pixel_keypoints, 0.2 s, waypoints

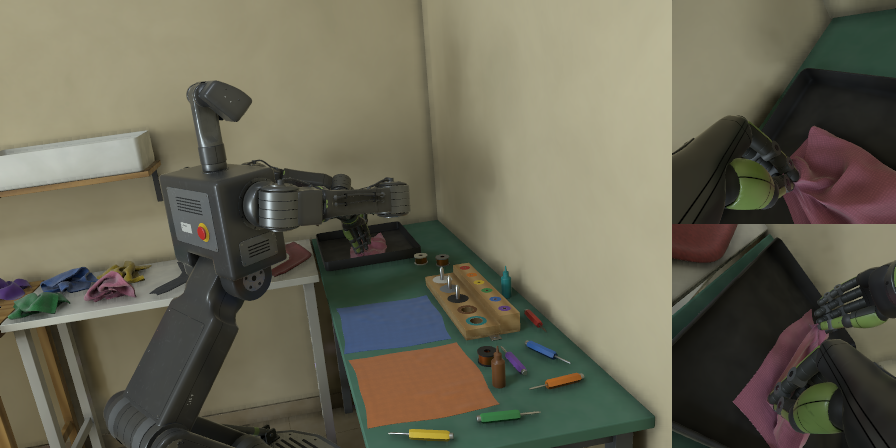R 74 87 1865, 36 89 27, -6 -26 96, 0, tips 14 47 123, 22 51 126, 4 44 123, -13 47 122, -28 49 109. L 94 25 2023, 13 95 29, -37 32 -88, 0, tips 12 -45 124, 22 -50 125, 3 -51 127, -13 -47 122, -28 -48 110. Base. Camera 663, -12 -95 -29

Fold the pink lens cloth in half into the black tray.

R508488499519539499520536499t507535478i497475487m502493495r500501500l500500500 L520460504523509504525507504t509461476i497521489m502514492r500500500l500500500 B500500500
